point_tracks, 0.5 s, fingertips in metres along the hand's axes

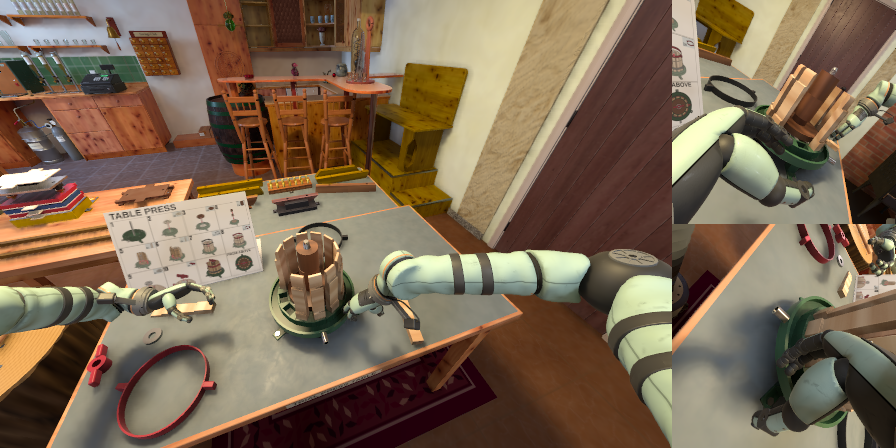R 77 229 567, 24 61 75, -97 17 18, 51, tips 12 7 105, 20 70 105, 5 71 105. L -327 202 535, 85 47 -24, -49 53 -69, 42, tips 13 -12 104, 20 -66 105, 5 -67 106. Base. Head 0 32. Camera 630, -1 -78 -62
0: (357.7, 296.4, 0.476)
1: (379.6, 312.3, 0.561)
2: (351.7, 314.9, 0.573)
3 thumb: (0.012, 0.007, 0.105)
4 index: (0.020, 0.070, 0.105)
5 middle: (0.005, 0.071, 0.105)
10: (164.7, 280.9, 0.564)
11: (185.7, 318.4, 0.513)
12: (209.6, 297.6, 0.556)
13 thumb: (0.013, -0.012, 0.104)
14 index: (0.020, -0.066, 0.105)
15 middle: (0.005, -0.067, 0.106)
base: (0.000, 0.000, 0.000)
head: (-0.002, 0.560)

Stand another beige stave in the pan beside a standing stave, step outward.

0: (389.4, 276.7, 0.546)
1: (403.0, 307.4, 0.606)
2: (376.9, 310.7, 0.608)
4 index: (0.020, 0.071, 0.105)
10: (164.6, 281.0, 0.564)
11: (185.6, 318.5, 0.513)
12: (209.6, 297.6, 0.556)
14 index: (0.020, -0.067, 0.105)
head: (-0.005, 0.560)
